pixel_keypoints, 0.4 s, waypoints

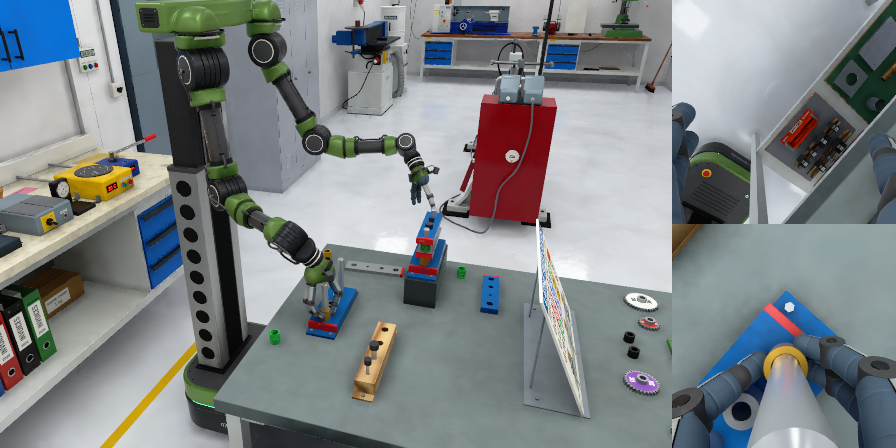R -29 246 1447, 14 98 11, -88 18 -44, 20, tips 0 -19 145, 12 15 146, -12 20 146. L 336 -73 1947, 23 92 32, 30 25 -92, 126, tips 0 75 145, 12 -74 147, -12 -74 147. Base. Camera 1760, -1 -90 -43

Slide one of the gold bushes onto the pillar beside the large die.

R483567500497625501480633498t500495500i500506500m500505500 L582425500 B500500500
